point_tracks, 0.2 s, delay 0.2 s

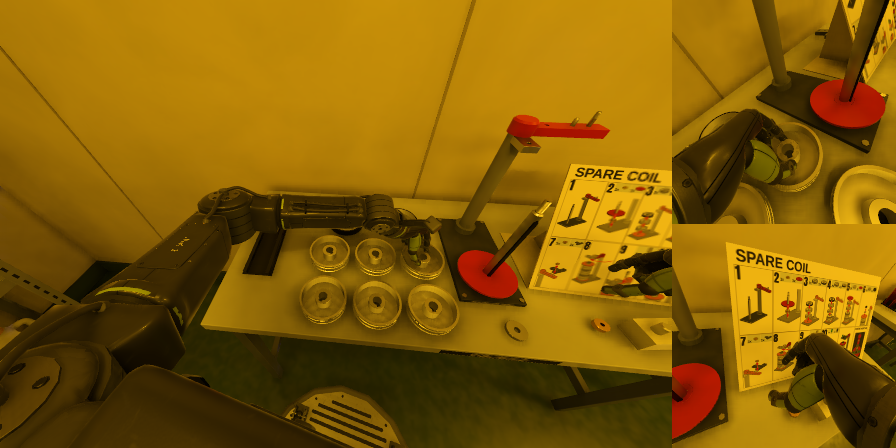R 537 104 431, -21 39 89, 71 -57 42, 29, tips 15 16 124, 15 77 126, 6 43 74, -10 41 66, -22 40 59. L 228 86 597, 32 83 45, -64 54 -55, 16, tips 15 -26 124, 16 -71 125, 7 -44 64, -9 -41 57, -21 -40 52. Base. Head 17 45. Camera 516, 0 -70 -71
0: (723.8, 262.2, 0.324)
1: (611.5, 285.7, 0.421)
2: (616.3, 268.7, 0.442)
3: (0.015, 0.016, 0.124)
4: (0.015, 0.077, 0.126)
5: (0.006, 0.043, 0.074)
6: (-0.010, 0.041, 0.066)
7: (-0.022, 0.040, 0.059)
10: (413.0, 217.3, 0.543)
11: (417.4, 259.5, 0.587)
12: (423.2, 251.2, 0.607)
13: (0.015, -0.026, 0.124)
14: (0.016, -0.071, 0.125)
15: (0.007, -0.044, 0.064)
16: (-0.009, -0.041, 0.057)
17: (-0.021, -0.040, 0.052)
base: (0.000, 0.000, 0.000)
head: (0.302, 0.792)

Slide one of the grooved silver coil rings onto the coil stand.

0: (724.2, 262.2, 0.324)
1: (611.7, 285.7, 0.421)
2: (616.5, 268.8, 0.441)
5: (0.006, 0.043, 0.073)
6: (-0.010, 0.041, 0.067)
10: (421.4, 195.2, 0.489)
11: (428.4, 240.7, 0.539)
12: (431.2, 235.3, 0.551)
13: (0.017, -0.047, 0.118)
14: (0.018, -0.050, 0.119)
15: (0.007, -0.045, 0.063)
16: (-0.010, -0.042, 0.056)
17: (-0.021, -0.041, 0.051)
